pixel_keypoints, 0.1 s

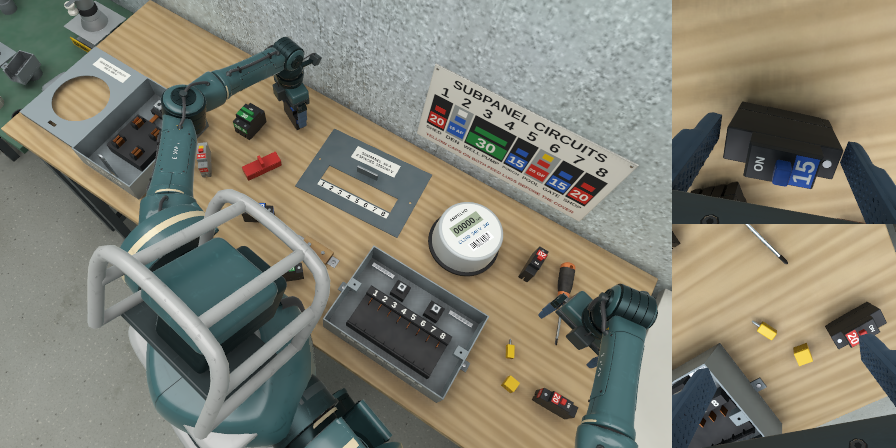R 445 216 958, -1 41 91, 62 71 -32, 110. L -115 -311 1368, -1 42 91, 49 79 -36, 92. Base. Camera 1977, 1 -42 -91

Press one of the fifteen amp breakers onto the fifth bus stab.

R761645500 L454287506467352506449310506 B500500500
